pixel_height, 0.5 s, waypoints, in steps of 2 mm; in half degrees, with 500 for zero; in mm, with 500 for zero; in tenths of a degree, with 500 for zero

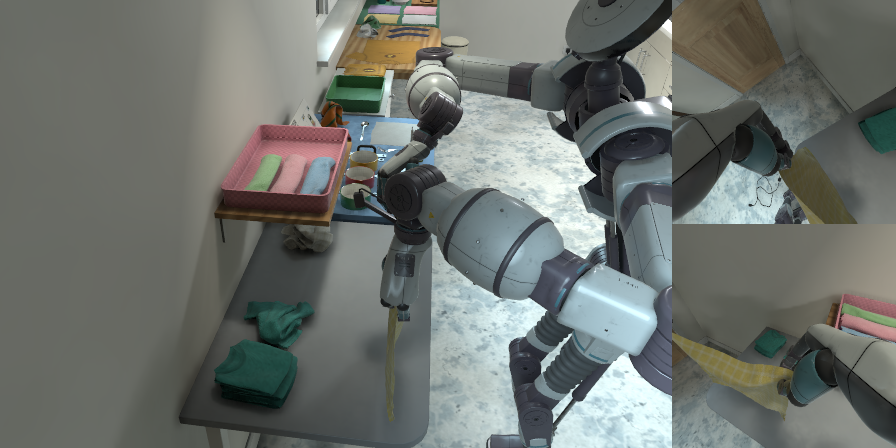R 155 754 1185, 11 90 -43, -99 11 -2, 0, tips 21 51 151, 30 69 153, 6 70 153. L 108 743 843, 6 87 48, 13 -49 86, 0, tips 21 -51 154, 30 -63 155, 5 -62 154. Base. Camera 1892, -1 56 83, 100 1 0

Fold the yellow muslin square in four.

R417212566498500486500t501502499i500498499m500500500 L415305572501500499500t501487496i499510497m500502499 B500500500
